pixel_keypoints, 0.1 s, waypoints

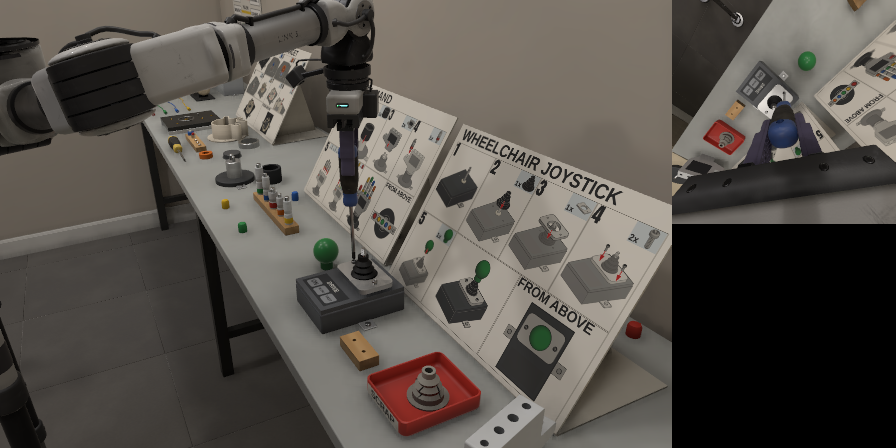R 22 -96 903, 4 90 44, 16 -44 89, 31. Base. Camera 541, -4 -90 -43

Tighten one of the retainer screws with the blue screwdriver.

R512295499522412508504404490 B500500500
